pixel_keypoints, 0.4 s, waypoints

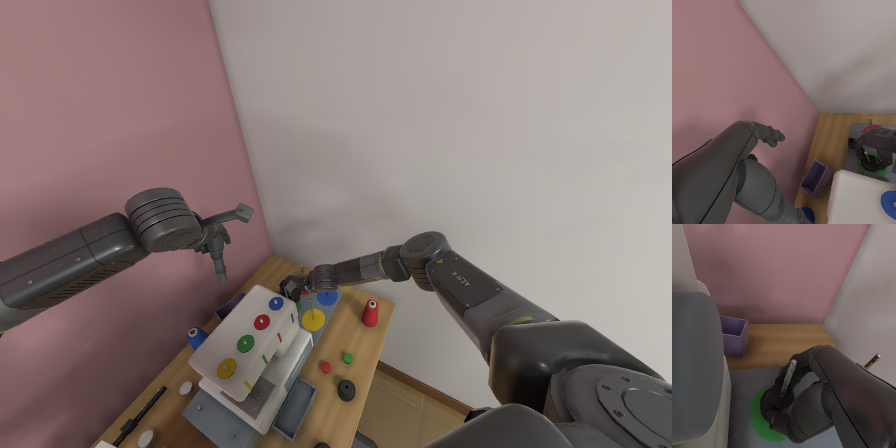R -167 267 786, -35 85 40, -56 -53 64, 29, tips 15 23 124, 23 66 125, 6 68 125, -10 43 56, -22 42 51. L -262 78 520, 0 77 64, 33 60 -72, 96, tips 15 12 123, 23 -106 124, 6 -106 125, -10 -40 66, -21 -39 59. Base. Camera 778, 0 -77 -64

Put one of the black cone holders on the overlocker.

R462578516455622522451610509t501515496i500494498m500491497r500500500l501499500 L368488500386577500388524500t500500500i499500500m500500500r500500500l500500500 B500500500
